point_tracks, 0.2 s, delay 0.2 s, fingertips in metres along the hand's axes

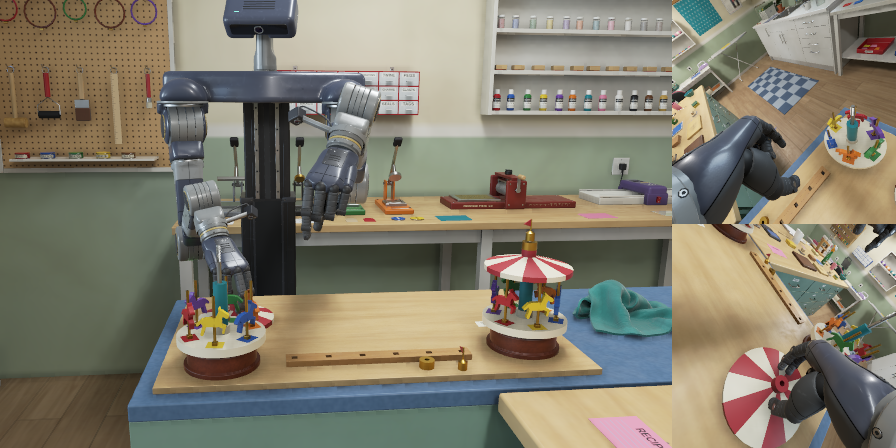R -207 163 1234, 0 98 19, 58 15 -80, 44, tips 15 17 124, 24 76 125, 6 76 125, -10 40 66, -21 39 60. L -39 6 1003, -18 95 25, 25 -20 95, 30, tips 15 -15 124, 15 -78 125, 6 -44 75, -9 -40 66, -21 -39 59. Base. Camera 470, 1 -98 -21
0: (232.7, 245.2, 1.212)
1: (228.1, 298.0, 1.260)
2: (241.8, 306.0, 1.209)
3 thumb: (0.015, 0.017, 0.124)
4 index: (0.024, 0.076, 0.125)
5 middle: (0.006, 0.076, 0.125)
6 ring: (-0.010, 0.040, 0.066)
7 little: (-0.021, 0.039, 0.060)
10: (324.3, 156.4, 0.973)
11: (316.0, 223.6, 1.027)
12: (307.5, 229.8, 0.979)
13 thumb: (0.015, -0.015, 0.124)
14 index: (0.015, -0.078, 0.125)
15 middle: (0.006, -0.044, 0.075)
16 ring: (-0.009, -0.040, 0.066)
17 little: (-0.021, -0.039, 0.059)
base: (0.000, 0.000, 0.000)

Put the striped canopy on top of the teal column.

0: (232.7, 245.7, 1.211)
1: (229.2, 299.1, 1.255)
2: (240.6, 305.8, 1.213)
3 thumb: (0.015, 0.023, 0.124)
4 index: (0.024, 0.070, 0.125)
5 middle: (0.006, 0.071, 0.125)
10: (324.3, 156.4, 0.973)
11: (316.0, 223.6, 1.026)
12: (307.6, 229.8, 0.979)
13 thumb: (0.015, -0.016, 0.124)
14 index: (0.015, -0.077, 0.125)
15 middle: (0.006, -0.043, 0.075)
16 ring: (-0.010, -0.040, 0.066)
